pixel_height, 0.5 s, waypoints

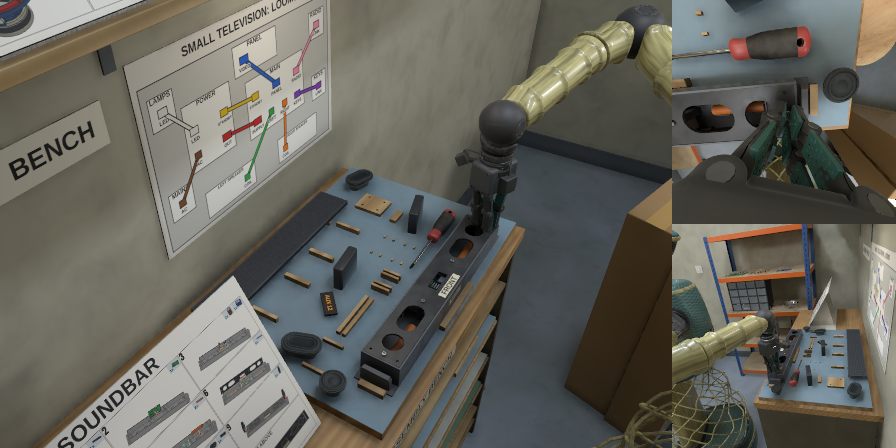R 313 809 1030, 0 100 -1, 81 0 58, 7. Base. Camera 897, 0 62 78, 100 1 0

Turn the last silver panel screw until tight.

R479218087501616500493 B500500500
